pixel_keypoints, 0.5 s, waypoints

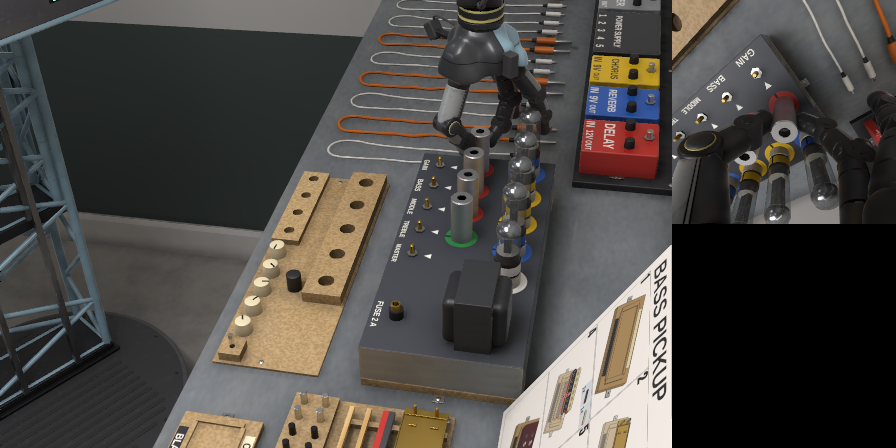R 200 -120 1431, 7 81 59, 81 -39 44, 20, tips 0 -22 174, 30 95 176, 0 21 177, -30 95 176. Camera 867, -7 -80 -59

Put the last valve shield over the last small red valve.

R642250499635370501648361496t500526488i500501500m500461480r500500500
